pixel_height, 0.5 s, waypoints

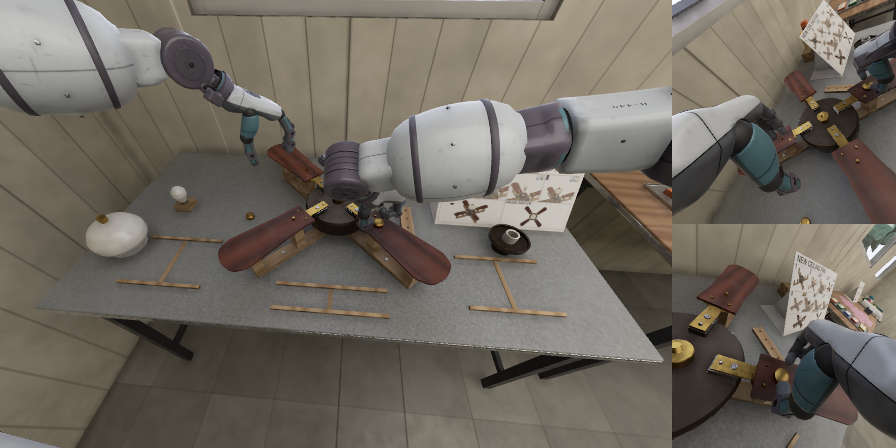R 117 477 434, 3 100 3, 89 -4 46, 19, tips 24 30 133, 25 85 135, 9 54 89. L -169 344 560, 0 100 0, -76 0 -65, 78, tips 21 -9 153, 30 -107 155, 6 -108 154. Base. Camera 620, 0 75 67, 100 0 0

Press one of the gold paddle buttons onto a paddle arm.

R378219147500500500489t500505500i501490500m500500503 L271151275501501499500t500500500i500501500m500500500 B500500500
